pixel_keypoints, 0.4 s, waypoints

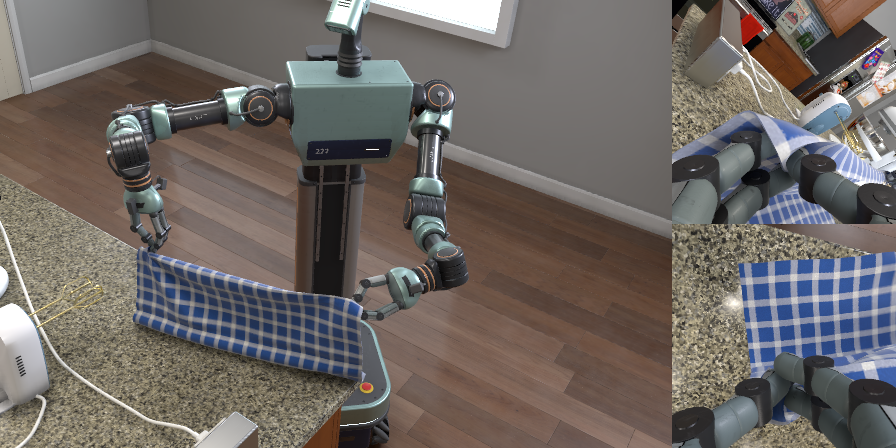R -413 43 1565, 8 85 52, 93 13 -35, 0, tips 0 -5 146, 12 2 147, -12 6 147. L 41 175 1439, -89 34 -29, -36 -93 1, 0, tips 0 7 146, 12 -5 149, -12 1 146. Camera 2061, 6 -82 -56

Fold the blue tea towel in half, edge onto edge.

R291437473293516460304518458t500507497i500495498m500494498 L558575455505601448509619451t500486493i500515494m500508496
